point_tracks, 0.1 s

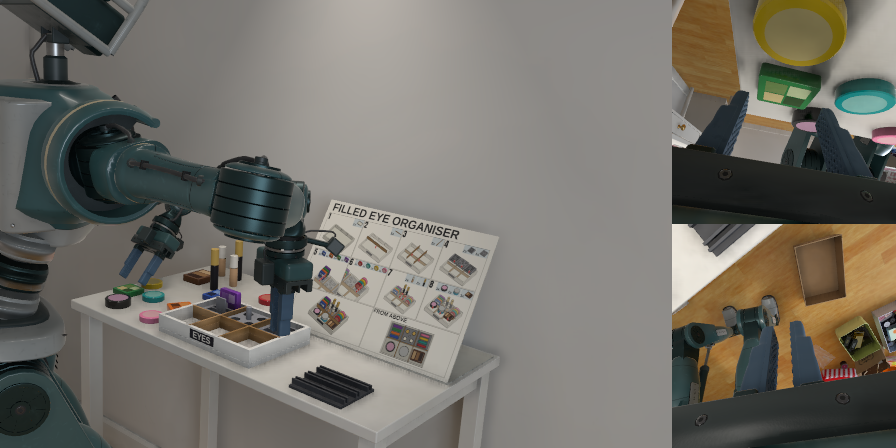R -90 165 1223, -7 97 23, 52 23 -82, 13. L -481 124 1803, -45 83 -32, 79 20 -59, 62. Base. Camera 604, 7 -97 -23
0: (283.4, 253.5, 1.195)
1: (274.7, 321.3, 1.236)
2: (284.0, 328.3, 1.209)
10: (159.8, 232.8, 1.842)
11: (144.4, 279.1, 1.779)
12: (122.8, 270.9, 1.827)
base: (0.000, 0.000, 0.000)

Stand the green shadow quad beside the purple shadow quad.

0: (283.3, 253.4, 1.195)
1: (274.6, 321.2, 1.236)
2: (283.9, 328.2, 1.209)
10: (159.4, 237.2, 1.845)
11: (144.0, 283.5, 1.782)
12: (122.4, 275.2, 1.830)
